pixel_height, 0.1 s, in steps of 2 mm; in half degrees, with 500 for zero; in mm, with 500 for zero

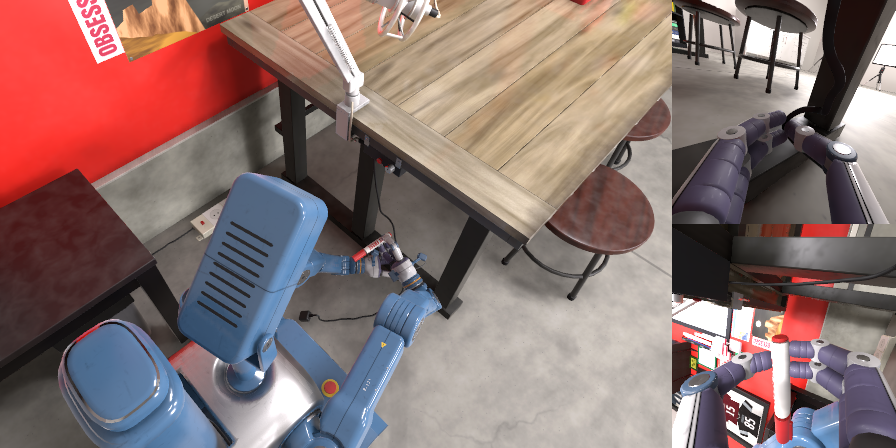R 174 1086 737, -55 -37 75, -5 91 41, 11, tips 0 -17 131, 12 11 130, -12 10 130. L 294 1403 818, 100 6 3, 4 -16 -99, 0, tips 0 9 146, 12 -6 148, -12 -3 147. Camera 1491, 3 81 58, 100 -3 0

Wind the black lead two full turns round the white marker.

R381236201500500500489t500524483i500482489m500483490 L402266046500500500501t500460470i500532478m500531478
